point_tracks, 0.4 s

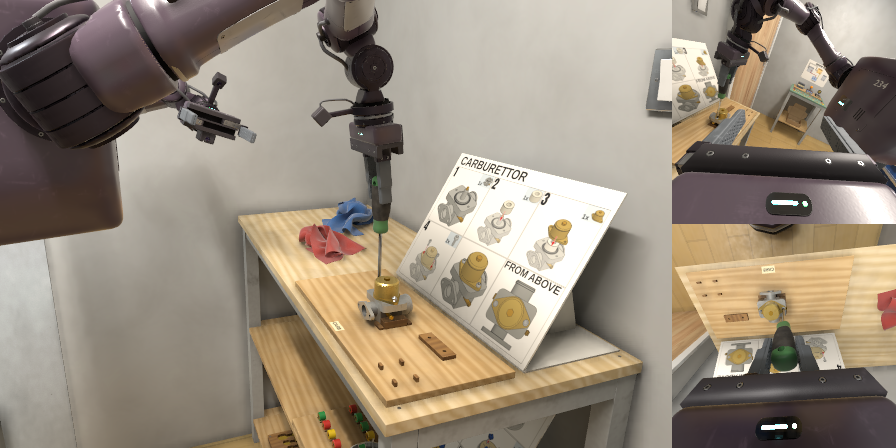R 75 -52 881, 11 94 32, -35 -26 90, 32. L -219 -185 997, 46 32 -83, -83 -19 -53, 110. Base. Camera 427, 1 -96 -28
0: (372.5, 122.3, 0.843)
1: (385.5, 195.9, 0.858)
2: (372.5, 189.5, 0.905)
10: (206.4, 118.2, 1.097)
11: (189.2, 117.1, 0.963)
12: (252.5, 136.8, 1.031)
base: (0.000, 0.000, 0.000)

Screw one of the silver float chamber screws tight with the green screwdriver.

0: (378.9, 121.4, 0.832)
1: (385.7, 192.2, 0.874)
2: (374.9, 190.9, 0.883)
10: (206.2, 118.0, 1.096)
11: (189.0, 116.8, 0.962)
12: (252.3, 136.6, 1.031)
